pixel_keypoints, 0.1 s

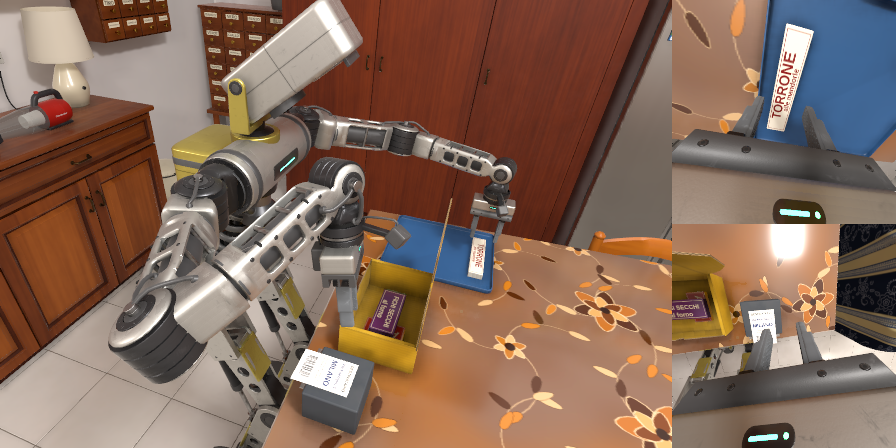R 20 135 635, 9 93 36, -16 37 -91, 34. L 436 33 1201, -5 84 54, -94 -23 27, 54. Base. Camera 751, 4 -84 -54

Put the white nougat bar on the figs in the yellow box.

R505522500 L656462499633511499659520499 B500500500
